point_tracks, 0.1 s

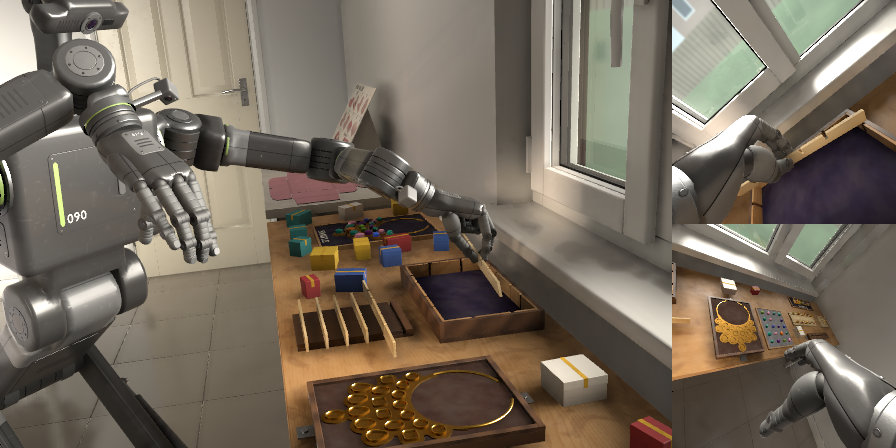R -192 21 747, 8 96 28, 79 11 -60, 96, tips 15 -12 123, 21 106 124, 4 106 125, -13 107 122, -28 104 102. L 251 54 1110, 35 90 26, -93 35 7, 0, tips 15 -41 124, 23 -55 125, 7 -55 125, -10 -43 56, -22 -42 51. Base. Camera 466, -8 -96 -28
0: (158.6, 140.3, 0.713)
1: (144.9, 234.4, 0.782)
2: (206.7, 246.6, 0.712)
3: (0.015, -0.012, 0.123)
4: (0.021, 0.106, 0.124)
5: (0.004, 0.106, 0.125)
6: (-0.013, 0.107, 0.122)
7: (-0.028, 0.104, 0.102)
10: (455.6, 192.1, 1.079)
11: (470.8, 255.5, 1.111)
12: (481.5, 251.6, 1.109)
13: (0.015, -0.041, 0.124)
14: (0.023, -0.055, 0.125)
15: (0.007, -0.055, 0.125)
16: (-0.010, -0.043, 0.056)
17: (-0.022, -0.042, 0.051)
base: (0.000, 0.000, 0.000)

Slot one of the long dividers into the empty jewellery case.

0: (158.6, 140.1, 0.713)
1: (144.9, 234.1, 0.782)
2: (206.7, 246.4, 0.712)
10: (458.3, 198.0, 1.080)
11: (472.9, 260.7, 1.115)
12: (483.3, 256.6, 1.115)
13: (0.018, -0.063, 0.114)
14: (0.021, -0.043, 0.120)
15: (0.005, -0.045, 0.119)
